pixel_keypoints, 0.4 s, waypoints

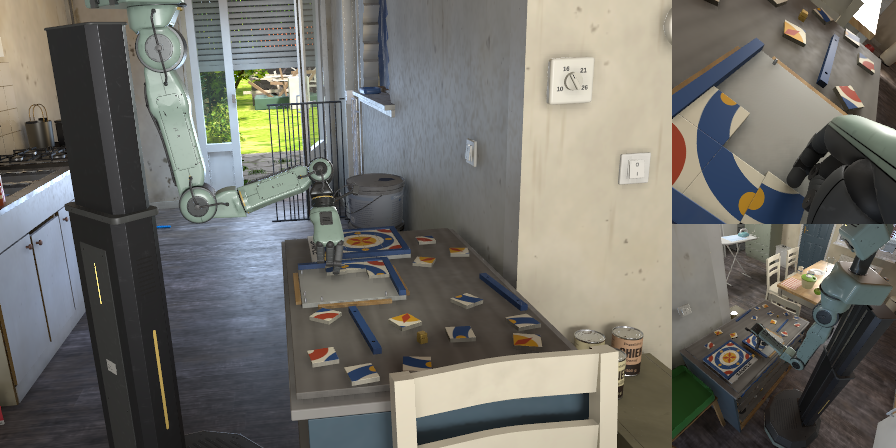R -5 114 1682, 2 88 48, 10 47 -88, 36, tips 20 18 137, 20 95 138, 8 52 87, -14 49 77. Base. Camera 617, -5 -96 -27

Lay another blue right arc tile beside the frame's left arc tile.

R496502506496552503498565508t499501500i500499500m500500499r500500500 B500500500
